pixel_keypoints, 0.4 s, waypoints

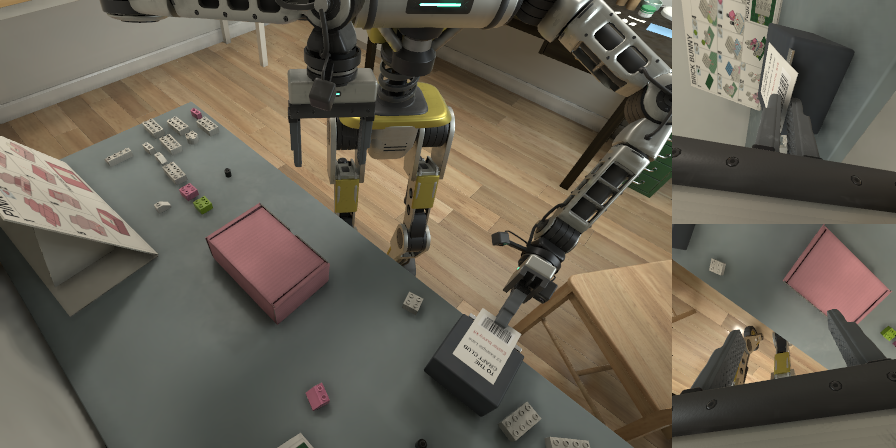R -9 -102 552, -3 72 69, -99 6 -10, 85. L 300 176 672, -63 73 -26, 13 43 89, 8. Base. Camera 699, 5 -62 -79

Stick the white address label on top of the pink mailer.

R495277500 L695568500661644495664642505 B500500500
